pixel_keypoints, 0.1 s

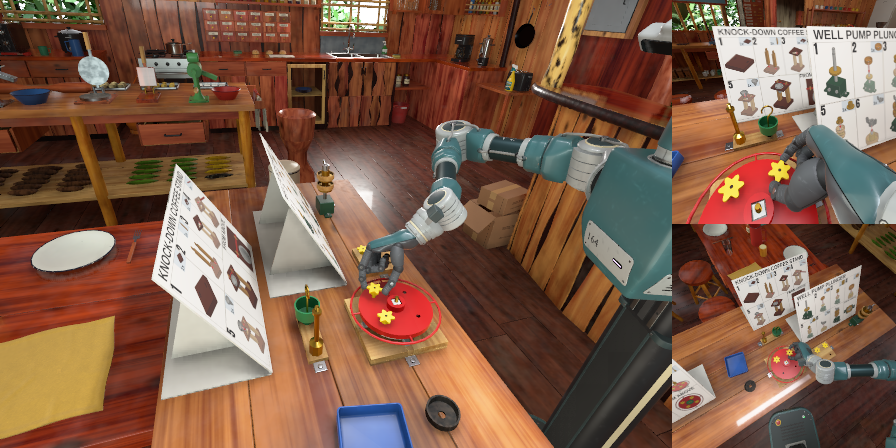R 85 133 759, -24 97 -4, -94 -22 25, 18, tips 16 24 124, 16 70 125, 7 45 63, -10 43 56, -22 42 51. Base. Camera 593, 4 -85 -52

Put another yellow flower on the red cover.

R551512501544594503533590499t501509498i501491498m500500500r500500500l501499501 B500500500
